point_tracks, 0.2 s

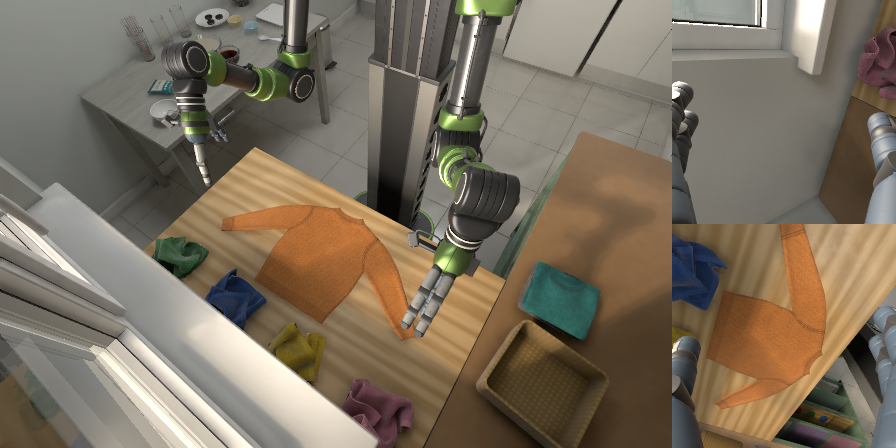R -311 -172 898, 6 52 85, 7 -85 52, 126, tips 0 -75 146, 12 74 147, -12 74 147. L 148 160 606, -45 89 9, 35 9 93, 126, tips 0 75 145, 12 -74 147, -12 -74 147. Base. Camera 1833, -7 -53 -85
0: (195.3, 120.4, 0.796)
1: (206.7, 178.7, 0.860)
2: (221.0, 136.0, 0.936)
3: (0.000, -0.075, 0.146)
4: (0.012, 0.074, 0.147)
5: (-0.012, 0.074, 0.147)
10: (452.9, 254.2, 0.596)
11: (424.7, 309.0, 0.675)
12: (414.0, 322.7, 0.538)
13: (0.000, 0.075, 0.145)
14: (0.012, -0.074, 0.147)
15: (-0.012, -0.074, 0.147)
base: (0.000, 0.000, 0.000)

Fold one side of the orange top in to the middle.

0: (194.9, 119.9, 0.797)
1: (206.4, 178.2, 0.861)
2: (220.7, 135.7, 0.937)
10: (452.1, 253.3, 0.596)
11: (424.1, 308.1, 0.675)
12: (413.2, 321.5, 0.539)
base: (0.006, 0.012, -0.004)
